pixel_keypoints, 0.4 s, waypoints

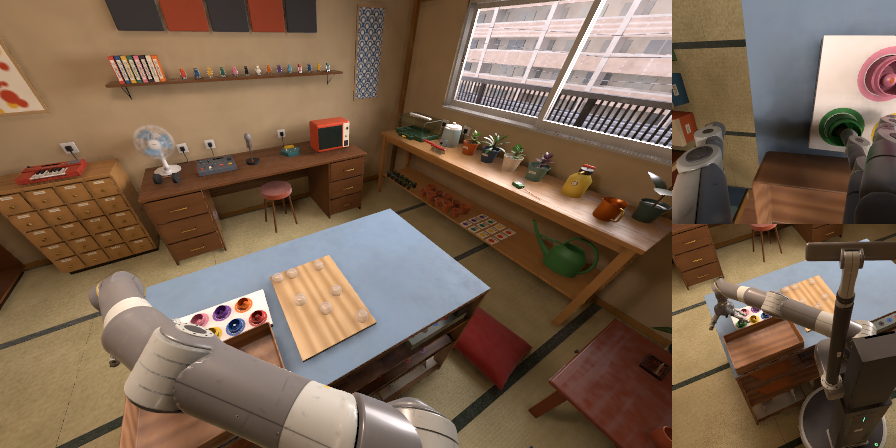R -586 401 763, -12 82 56, 90 -14 41, 152, tips 0 -93 176, 30 122 159, 0 90 178, -30 125 157. Base. Camera 853, 0 -79 -61

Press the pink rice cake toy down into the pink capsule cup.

R300647482278696482345667484t500501500i500503497m500501500r500500500
